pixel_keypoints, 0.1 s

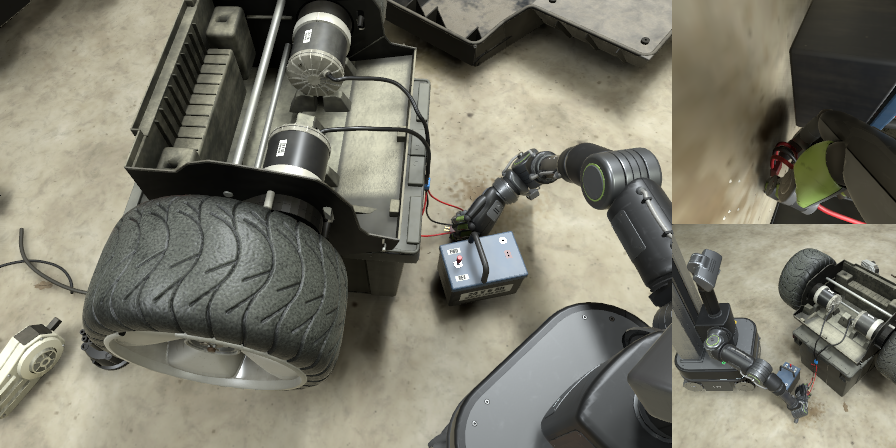R 278 9 1223, -68 15 72, -27 86 -43, 13, tips 16 31 113, 18 70 113, 6 50 70, -12 46 64, -26 44 58. Camera 1119, -10 -47 -88

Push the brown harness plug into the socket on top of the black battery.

R665492501619493502617516499t500500500i500500500m500501500r500500500l500500499
